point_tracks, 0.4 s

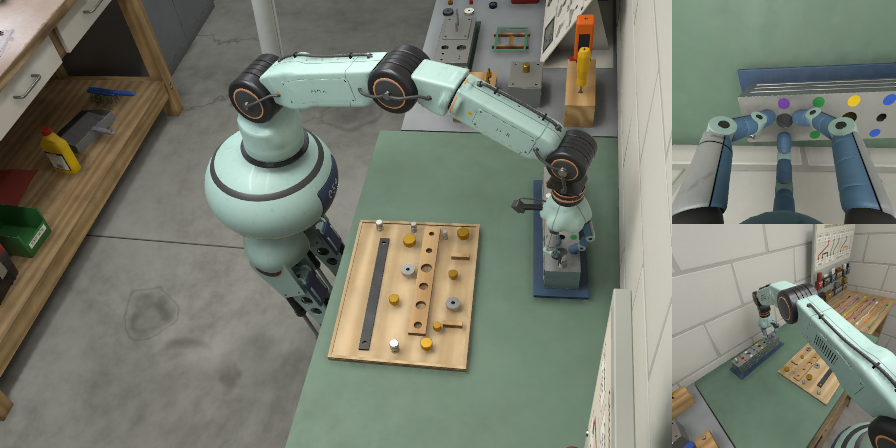R 461 48 1485, 16 67 73, 67 -61 42, 24, tips 0 -20 146, 17 10 146, -18 10 146. Base. Camera 1270, -16 -67 -72
0: (565.4, 205.9, 1.398)
1: (555.3, 253.1, 1.476)
2: (566.8, 239.6, 1.495)
3: (0.000, -0.020, 0.146)
4: (0.017, 0.010, 0.146)
5: (-0.018, 0.010, 0.146)
base: (0.000, 0.000, 0.000)

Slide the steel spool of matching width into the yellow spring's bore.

0: (565.4, 202.8, 1.392)
1: (554.7, 250.9, 1.469)
2: (567.3, 236.2, 1.489)
3: (0.000, -0.022, 0.147)
4: (0.019, 0.011, 0.147)
5: (-0.019, 0.011, 0.147)
